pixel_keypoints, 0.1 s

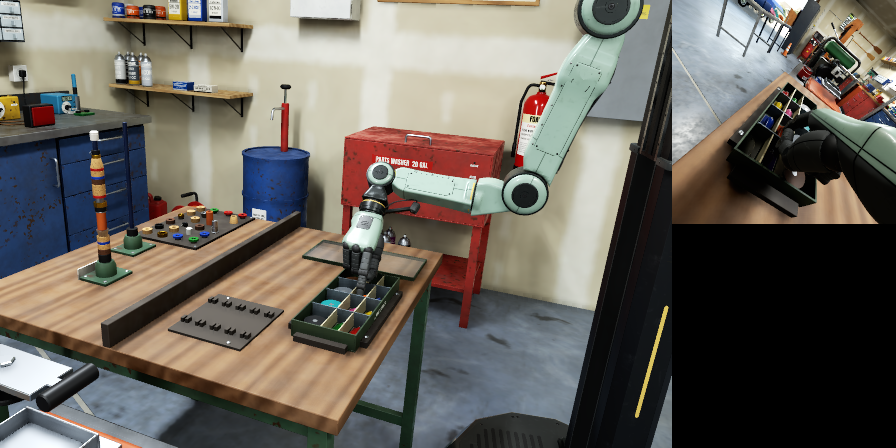R 68 138 1306, -7 96 27, -39 22 -90, 0, tips 42 93 113, 37 133 145, 7 48 77, -14 45 71. Base. Camera 562, 5 -95 -32

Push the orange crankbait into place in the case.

R529514498526583498524587497t500500500i500498500m500500500r500500500 B500500500
